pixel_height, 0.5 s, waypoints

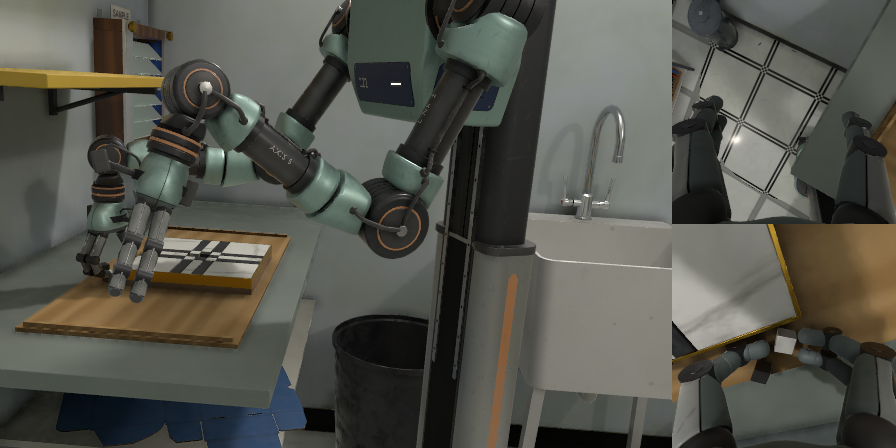R -417 389 1145, 0 100 0, -35 0 -94, 28, tips 0 -23 129, 12 22 131, -12 22 131. L -234 235 691, -28 92 -27, -36 16 92, 126, tips 0 75 145, 12 -74 147, -12 -74 147. Base. Camera 410, 1 22 97, 100 -6 0

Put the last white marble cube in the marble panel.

R109273022500500500485t500507500i500491500m500492500 B500500500
